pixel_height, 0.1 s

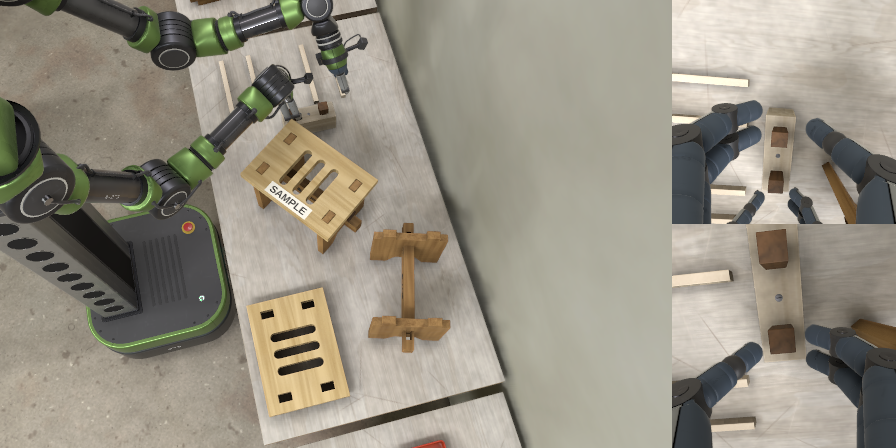R -102 1417 873, 20 98 5, 24 0 -97, 35, tips 0 -26 146, 12 25 147, -12 25 147. L 31 1343 908, 20 98 5, 24 0 -97, 35, tips 0 27 145, 12 -26 147, -12 -26 147. Base. Camera 1535, 1 93 36, 100 -1 0

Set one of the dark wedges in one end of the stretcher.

R291109099501500500501t500500500i500500500m500500500 L342079192500500500499t500500500i500500499m500500499 B500500500
